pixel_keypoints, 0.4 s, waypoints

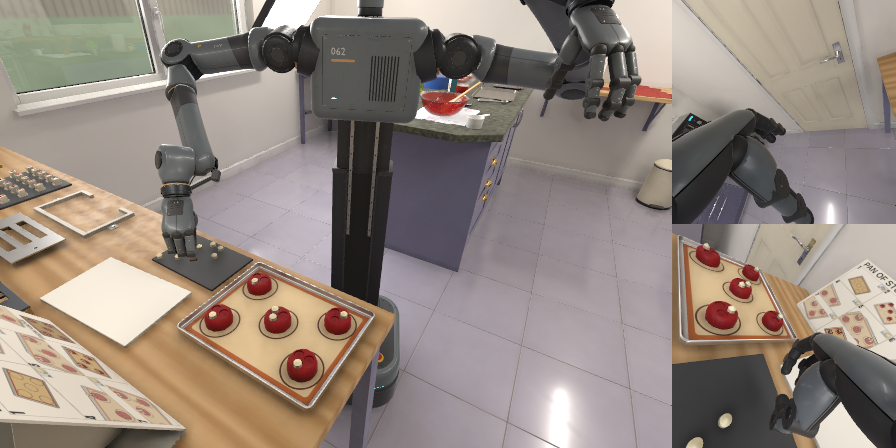R -341 71 839, 0 85 52, 19 51 -84, 15, tips 17 25 107, 26 68 109, 6 44 75, -13 40 66. L 384 -201 574, -3 85 53, -11 -53 84, 96, tips 17 13 122, 29 -106 123, 6 -107 125, -18 -107 121. Base. Camera 572, 2 -85 -53

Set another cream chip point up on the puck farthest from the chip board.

R328474561344529560335544555t500500500i500500500m500500499r500500500 L766187500 B500500500
